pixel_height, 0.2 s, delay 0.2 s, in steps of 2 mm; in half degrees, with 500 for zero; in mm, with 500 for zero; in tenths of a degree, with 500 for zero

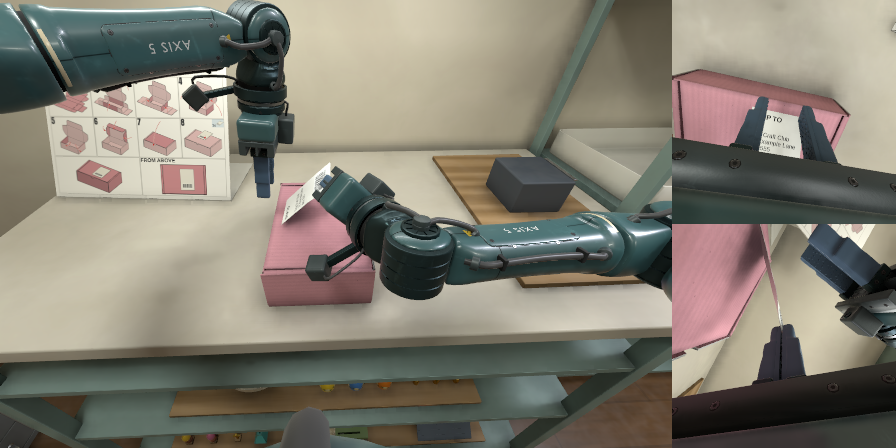R -9 226 379, -40 15 90, -65 -74 -17, 0. L -117 241 409, -11 99 -1, -4 1 100, 34. Base. Camera 1237, 0 63 78, 100 0 0

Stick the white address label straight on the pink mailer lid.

R335193497494508472499 L284190489 B500500500
